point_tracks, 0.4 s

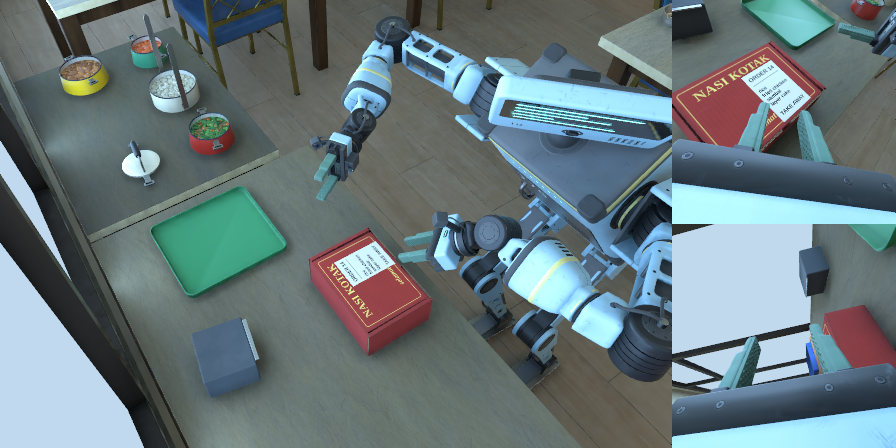R -34 -87 1363, -43 74 -51, 4 59 81, 60. L 153 54 1259, -74 17 65, 35 -73 59, 35. Base. Camera 1175, -2 -63 -78
0: (342.7, 149.6, 1.424)
1: (319.2, 173.5, 1.330)
2: (321.3, 195.8, 1.395)
10: (456.6, 239.7, 1.180)
11: (410.9, 238.7, 1.275)
12: (403.6, 258.2, 1.243)
base: (0.000, 0.000, 0.000)

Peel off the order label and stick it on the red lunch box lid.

0: (342.8, 149.6, 1.424)
1: (319.3, 173.5, 1.330)
2: (321.4, 195.8, 1.395)
10: (499.8, 244.6, 1.125)
11: (442.5, 247.0, 1.210)
12: (444.0, 279.8, 1.160)
